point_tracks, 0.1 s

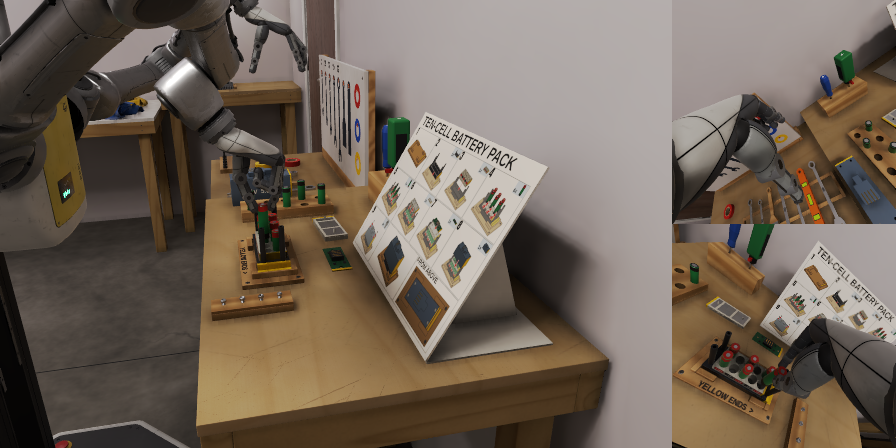R -131 -35 962, 2 93 37, 98 -10 19, 4, tips 16 36 134, 17 64 135, 7 49 68, -11 46 60. L -147 -393 1355, 2 93 36, -98 9 -19, 104, tips 9 10 133, 25 -112 135, 6 -113 135, -11 -113 131. Base. Camera 448, -2 -93 -36
0: (256.6, 136.6, 0.918)
1: (254.8, 203.7, 0.960)
2: (268.5, 202.5, 0.964)
3: (0.016, 0.036, 0.134)
4: (0.017, 0.064, 0.135)
5: (0.007, 0.049, 0.068)
6: (-0.011, 0.046, 0.060)
10: (273.4, 15.1, 1.311)
11: (251.5, 67.3, 1.343)
12: (300.7, 65.3, 1.366)
13: (0.009, 0.010, 0.133)
14: (0.025, -0.112, 0.135)
15: (0.006, -0.113, 0.135)
16: (-0.011, -0.113, 0.131)
base: (0.000, 0.000, 0.000)

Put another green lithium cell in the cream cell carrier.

0: (256.8, 147.1, 0.924)
1: (256.3, 213.3, 0.967)
2: (267.5, 212.2, 0.971)
3: (0.018, 0.053, 0.129)
4: (0.020, 0.047, 0.129)
10: (273.1, 15.0, 1.311)
11: (251.3, 67.3, 1.343)
12: (300.6, 65.2, 1.366)
